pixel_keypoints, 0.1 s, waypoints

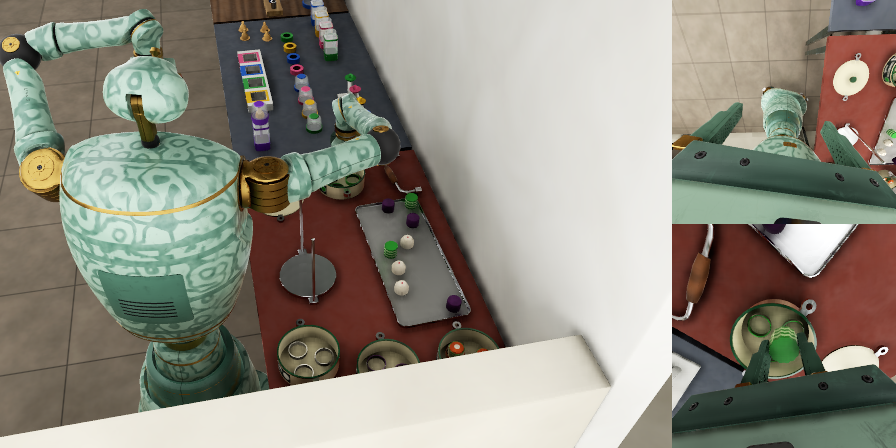R 28 -175 1937, -2 70 71, -43 64 -64, 37. L -461 -318 1665, -1 70 71, 100 4 -2, 110. Base. Camera 2134, 2 -70 -71

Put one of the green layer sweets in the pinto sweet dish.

R502357511506398508497409513 L315257501348319501299316500 B500500500
